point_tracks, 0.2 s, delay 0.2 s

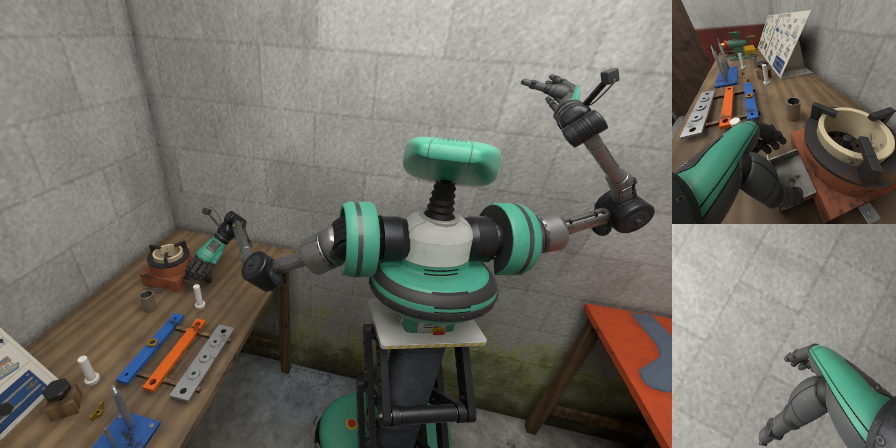R 525 -368 870, -50 -66 57, 85 -25 46, 96, tips 15 -12 123, 21 106 124, 4 106 125, -13 107 122, -28 104 102. L -515 154 1247, -57 64 52, 23 -48 85, 68, tips 15 -7 125, 21 -91 126, 4 -90 126, -13 -90 122, -28 -96 107. Base. Camera 871, 5 -86 -51
0: (581.2, 101.4, 0.802)
1: (525.4, 81.6, 0.843)
2: (551.4, 79.0, 0.897)
3: (0.015, -0.012, 0.123)
4: (0.021, 0.106, 0.124)
5: (0.004, 0.106, 0.125)
6: (-0.013, 0.107, 0.122)
7: (-0.028, 0.104, 0.102)
10: (207.6, 245.2, 1.185)
11: (202.1, 258.0, 1.284)
12: (188.2, 272.0, 1.210)
13: (0.015, -0.007, 0.125)
14: (0.021, -0.091, 0.126)
15: (0.004, -0.090, 0.126)
16: (-0.013, -0.090, 0.122)
17: (-0.028, -0.096, 0.107)
base: (0.000, 0.000, 0.000)

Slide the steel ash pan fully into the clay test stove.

0: (581.3, 101.4, 0.802)
1: (525.5, 81.6, 0.843)
2: (551.4, 79.0, 0.897)
10: (226.7, 253.1, 1.190)
11: (213.5, 263.8, 1.277)
12: (203.4, 276.6, 1.210)
13: (0.015, -0.014, 0.125)
14: (0.021, -0.084, 0.125)
15: (0.004, -0.085, 0.126)
16: (-0.013, -0.085, 0.122)
17: (-0.028, -0.086, 0.109)
